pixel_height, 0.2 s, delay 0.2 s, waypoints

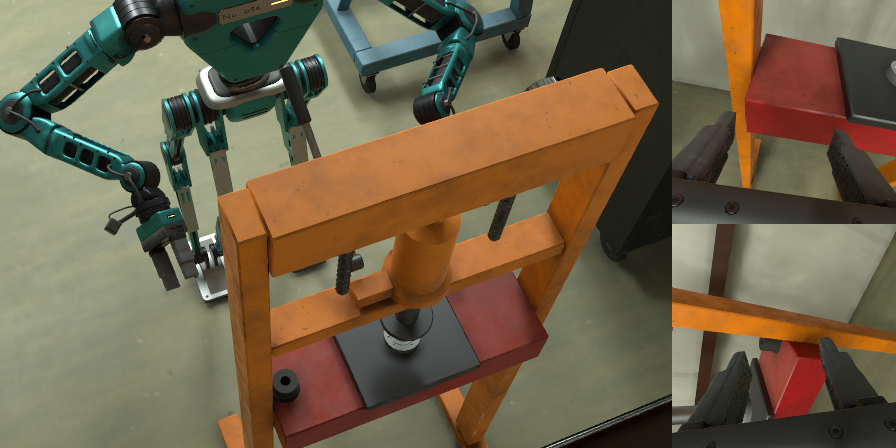R -218 1700 868, 40 34 -85, -55 84 7, 64. L 333 1732 1056, 33 50 -80, -92 0 -38, 86. Camera 1803, 4 86 50, 100 -4 0

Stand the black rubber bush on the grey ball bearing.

R222296082477495544500 L462207071
